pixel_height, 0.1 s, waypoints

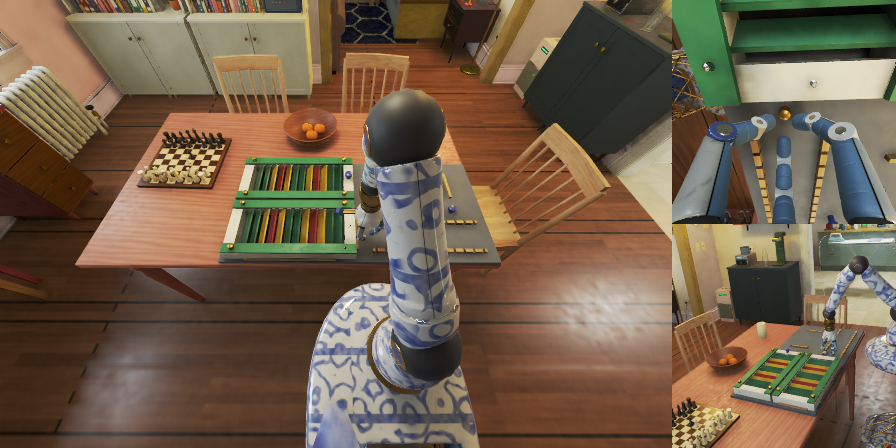R 102 718 427, 0 100 0, 53 0 85, 23, tips 0 -20 146, 17 10 146, -17 10 146. Base. Head 0 57. Camera 783, 0 84 54, 100 0 0

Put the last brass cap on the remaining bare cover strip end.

R364231064500498501501t500500500i500500500m499500500 B500500500 E501496
